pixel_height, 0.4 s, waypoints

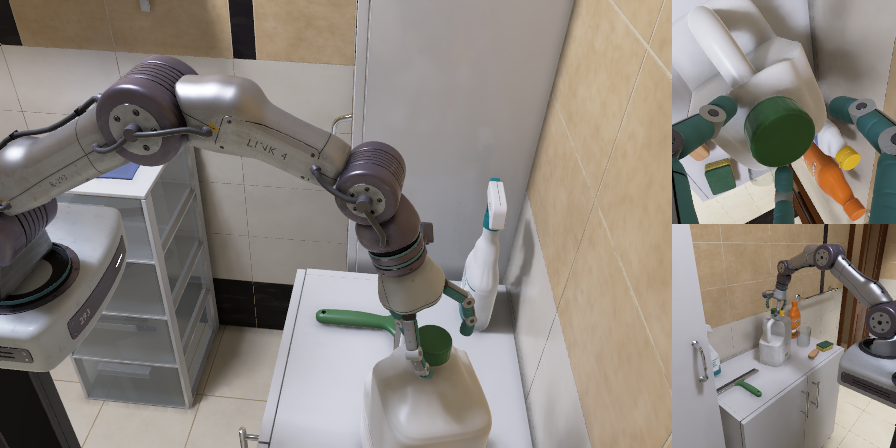R 125 550 485, 37 93 -8, 62 -31 -72, 70, tips 0 -42 123, 35 20 123, -37 21 123. Camera 835, 1 61 79, 100 -2 0

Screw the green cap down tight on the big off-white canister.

R430340286474404524501t500500500i500500500m501500500
